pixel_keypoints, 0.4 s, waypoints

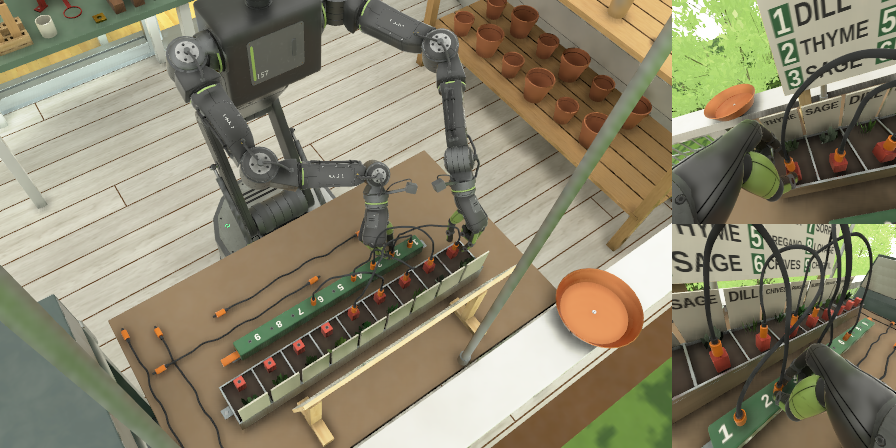R 144 77 1546, 37 63 68, -39 77 -50, 0, tips 16 36 123, 16 56 124, 7 45 63, -10 42 56, -22 42 51. L 314 49 1507, -27 71 66, -70 -61 37, 13, tips 16 -27 124, 15 -67 125, 7 -43 70, -10 -40 63, -22 -40 57. Base. Camera 2206, 3 -53 -85

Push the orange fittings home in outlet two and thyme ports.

R538502506554540506551549506t506536481i508466479m500500500r500499501l501500500 L643483497616524498623533501t500500500i500500500m500500503r500500503l500500502 B500500500
